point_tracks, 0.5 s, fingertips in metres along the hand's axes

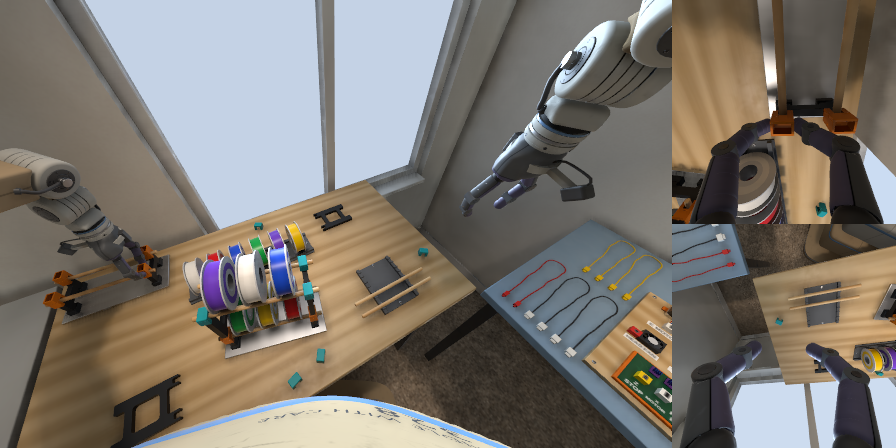R 283 -33 425, 1 53 85, -97 22 -13, 52, tips 0 -34 146, 0 34 147. L -529 119 610, 1 68 73, -42 -66 62, 19, tips 0 16 145, 0 -19 146. Base. Camera 1400, 0 -67 -74
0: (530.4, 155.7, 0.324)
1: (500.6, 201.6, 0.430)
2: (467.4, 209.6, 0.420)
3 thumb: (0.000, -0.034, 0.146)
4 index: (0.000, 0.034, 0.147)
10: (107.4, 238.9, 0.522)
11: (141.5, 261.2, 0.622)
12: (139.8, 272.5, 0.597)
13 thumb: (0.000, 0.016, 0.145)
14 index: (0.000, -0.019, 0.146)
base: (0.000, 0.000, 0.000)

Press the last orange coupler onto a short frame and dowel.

0: (531.9, 156.1, 0.324)
1: (501.7, 201.9, 0.430)
2: (468.5, 209.9, 0.420)
10: (112.1, 243.9, 0.531)
11: (144.6, 267.2, 0.626)
12: (143.7, 274.1, 0.611)
13 thumb: (0.000, -0.017, 0.125)
14 index: (0.000, 0.029, 0.114)
base: (0.000, 0.000, 0.001)
